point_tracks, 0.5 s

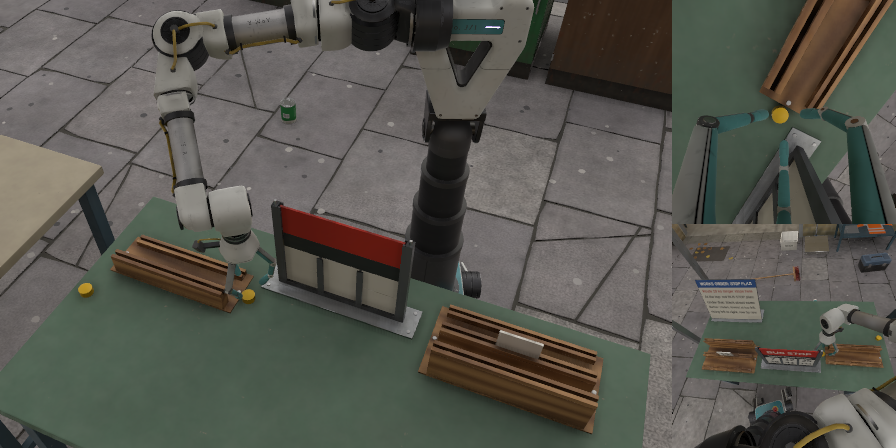R -206 135 1471, -2 57 82, 38 -76 53, 56, tips 0 -34 200, 30 17 200, -30 17 200. Base. Camera 1223, 0 -68 -73
0: (239.9, 254.0, 1.373)
1: (237.8, 295.1, 1.451)
2: (252.7, 268.6, 1.491)
3: (0.000, -0.034, 0.200)
4: (0.030, 0.017, 0.200)
5: (-0.030, 0.017, 0.200)
base: (0.000, 0.000, 0.000)

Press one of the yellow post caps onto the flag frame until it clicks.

0: (241.1, 260.9, 1.389)
1: (238.8, 301.4, 1.467)
2: (253.5, 275.2, 1.508)
4: (0.031, 0.018, 0.200)
